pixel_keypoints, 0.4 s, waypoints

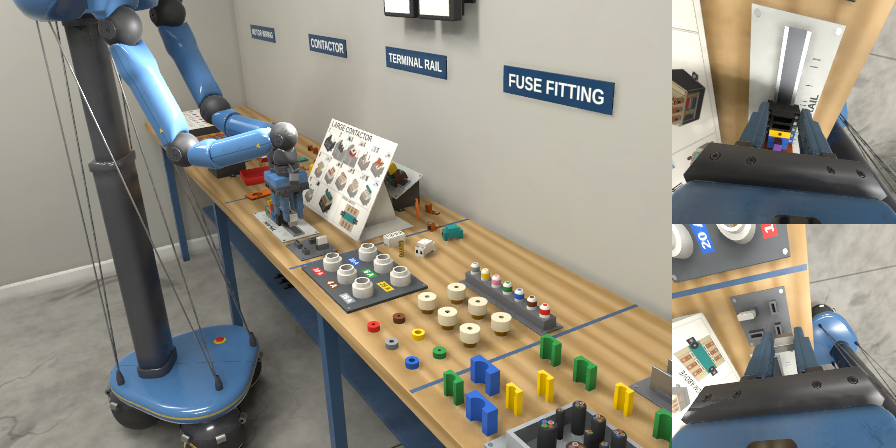R -118 -24 1777, 9 92 39, -90 24 -37, 29. L -157 -50 1993, 8 92 39, -90 23 -36, 42. Base. Camera 1623, -8 -92 -38

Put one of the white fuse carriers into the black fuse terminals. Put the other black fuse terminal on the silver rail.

R448416523458475520450478526 L436395517431454516450447516 B500500500
